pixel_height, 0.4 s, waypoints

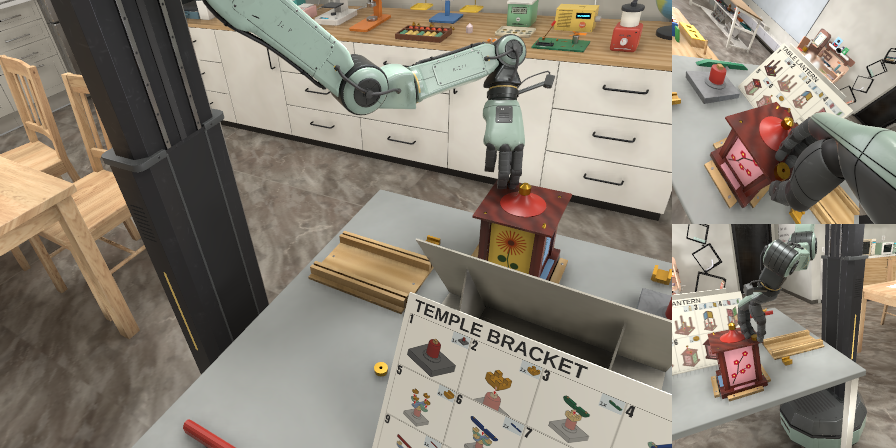R 313 628 964, 0 100 -1, -22 -1 -98, 32, tips 19 31 149, 31 81 150, 8 82 150, -13 48 80. Base. Camera 824, -7 60 80, 99 11 0

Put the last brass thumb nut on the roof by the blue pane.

R507160236499468497504t501499501i500503500m500502500r500500500 B500500500
